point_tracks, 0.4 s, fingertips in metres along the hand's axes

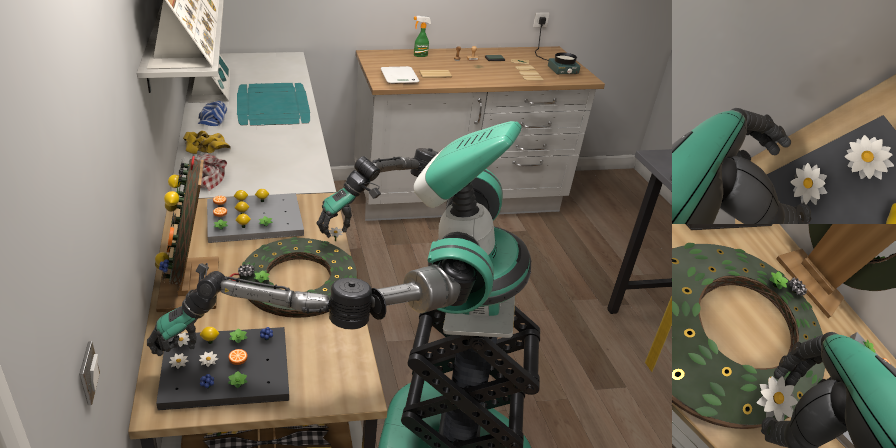R -1 21 2062, -3 83 56, -93 19 -33, 41, tips 15 18 124, 24 74 125, 6 74 125, -10 42 56, -22 42 51. L -403 308 1644, -3 83 56, 98 -10 19, 63, tips 15 -8 124, 24 -86 126, 6 -85 125, -10 -40 66, -21 -39 59. Base. Camera 1271, 2 -83 -56
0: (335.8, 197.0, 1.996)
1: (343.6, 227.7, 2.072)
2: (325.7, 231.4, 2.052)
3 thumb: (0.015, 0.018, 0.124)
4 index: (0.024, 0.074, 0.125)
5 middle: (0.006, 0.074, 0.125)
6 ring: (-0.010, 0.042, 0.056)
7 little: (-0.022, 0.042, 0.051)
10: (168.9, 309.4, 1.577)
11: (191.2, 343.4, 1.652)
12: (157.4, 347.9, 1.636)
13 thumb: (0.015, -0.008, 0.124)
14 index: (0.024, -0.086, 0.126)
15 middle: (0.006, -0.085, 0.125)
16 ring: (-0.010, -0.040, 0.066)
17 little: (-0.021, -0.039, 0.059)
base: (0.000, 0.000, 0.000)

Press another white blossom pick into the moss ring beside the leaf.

0: (337.3, 205.8, 2.010)
1: (342.9, 236.3, 2.085)
2: (329.4, 239.3, 2.069)
3 thumb: (0.015, 0.030, 0.122)
4 index: (0.023, 0.068, 0.124)
5 middle: (0.007, 0.069, 0.124)
7 little: (-0.021, 0.041, 0.051)
10: (168.9, 309.3, 1.577)
11: (191.3, 343.4, 1.652)
12: (157.4, 347.9, 1.636)
